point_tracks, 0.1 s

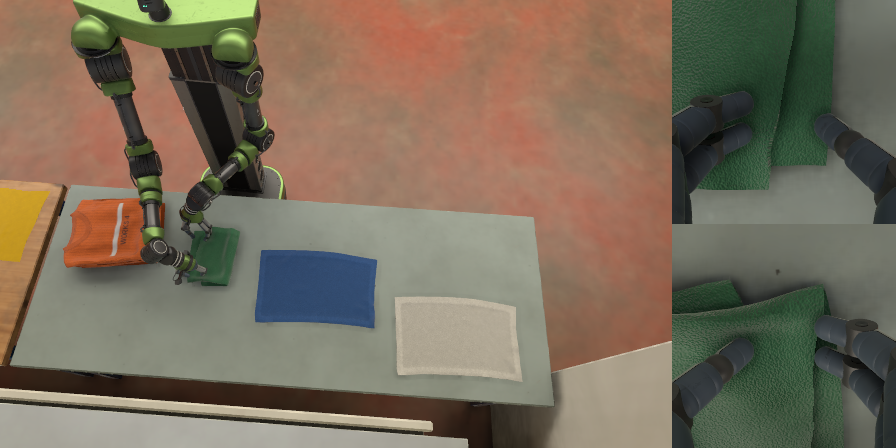R -557 193 1844, 5 41 91, -99 -7 9, 40, tips 0 -29 145, 12 28 146, -12 28 147. L -558 48 1908, 6 73 68, -99 -5 14, 41, tips 0 29 146, 12 -28 146, -12 -29 146. Base. Camera 2599, 2 -40 -91
0: (183.2, 261.8, 1.735)
1: (201.1, 272.6, 1.841)
2: (186.4, 271.4, 1.847)
3: (0.000, -0.029, 0.145)
4: (0.012, 0.028, 0.146)
5: (-0.012, 0.028, 0.147)
10: (190.2, 213.0, 1.826)
11: (191.3, 234.4, 1.913)
12: (205.4, 235.2, 1.904)
13: (0.000, 0.029, 0.146)
14: (0.012, -0.028, 0.146)
15: (-0.012, -0.029, 0.146)
base: (0.000, 0.000, 0.000)

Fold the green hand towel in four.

0: (183.7, 262.0, 1.736)
1: (200.6, 272.7, 1.843)
2: (187.9, 271.7, 1.848)
3: (0.000, -0.021, 0.143)
4: (0.012, 0.022, 0.145)
5: (-0.012, 0.021, 0.145)
10: (190.9, 213.5, 1.828)
11: (192.7, 234.8, 1.914)
12: (205.0, 235.6, 1.907)
13: (0.000, 0.021, 0.143)
14: (0.012, -0.023, 0.145)
15: (-0.012, -0.023, 0.145)
